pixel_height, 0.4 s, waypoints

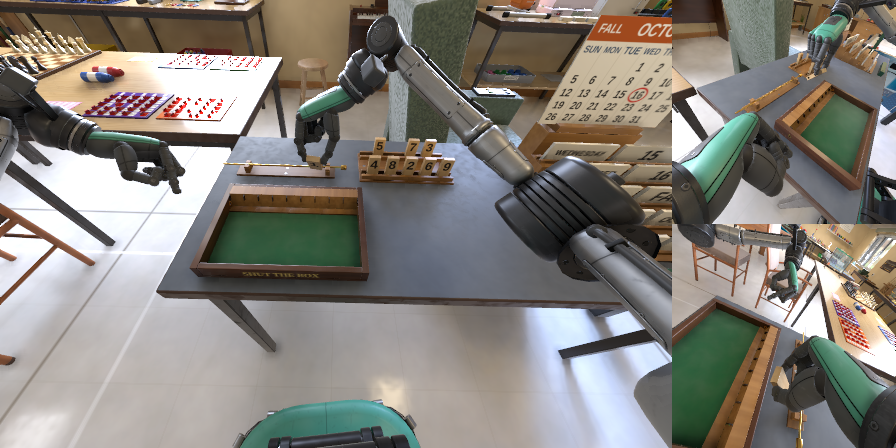R -38 275 404, -9 98 -18, -99 -7 15, 13, tips 15 28 124, 15 66 126, 7 44 64, -10 42 58, -22 41 53. L -308 303 329, 52 70 -49, -58 -13 -80, 0, tips 21 -44 81, 18 -48 125, 6 -43 74, -10 -40 66, -22 -39 60. Base. Head -5 33. Camera 386, 2 77 63, 100 -3 0

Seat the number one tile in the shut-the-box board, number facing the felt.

R293179115451509506487t501508499i501492498m500500500r500500500l500500500 L173188084t500500500i500500500m500500500r500500500l500500500 B500500500
